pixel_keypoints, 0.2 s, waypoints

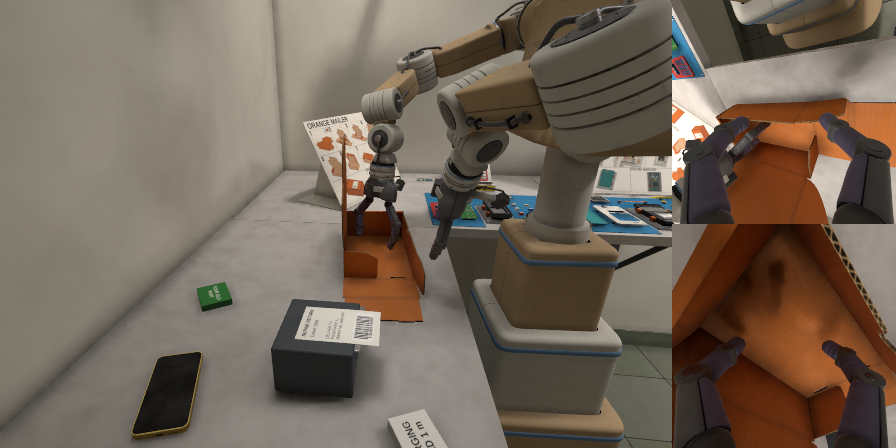R 94 32 916, -8 96 28, 66 26 -70, 86, tips 0 -52 146, 0 51 147. L 198 18 732, -3 61 79, -27 76 -60, 79, tips 0 48 146, 0 -48 146. Base. Camera 412, -1 -93 -38

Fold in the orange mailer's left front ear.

R542456516521517516555538513t500500500i500500500 L614472527596558527600503520i500500500 B500500500
